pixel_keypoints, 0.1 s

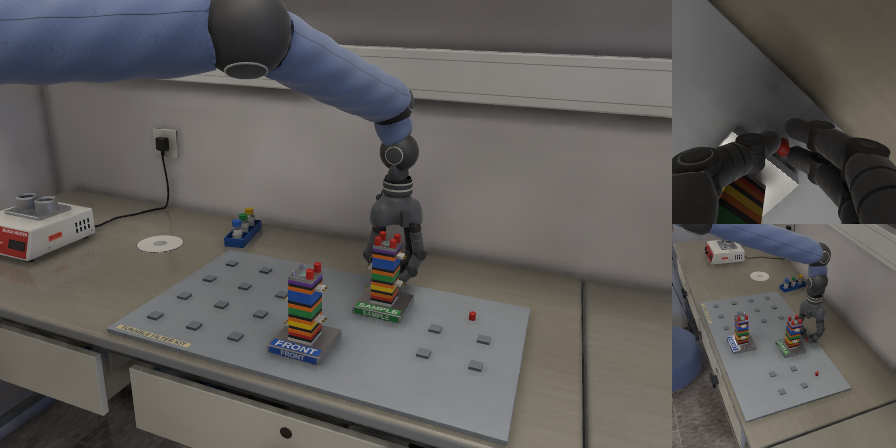R 123 104 1177, -1 94 35, 96 -10 27, 4, tips 0 -15 176, 15 9 177, -15 14 178. Base. Camera 552, 2 -94 -34

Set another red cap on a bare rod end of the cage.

R560457484554538486561537484t500502499i500500500m500498499 B500500500
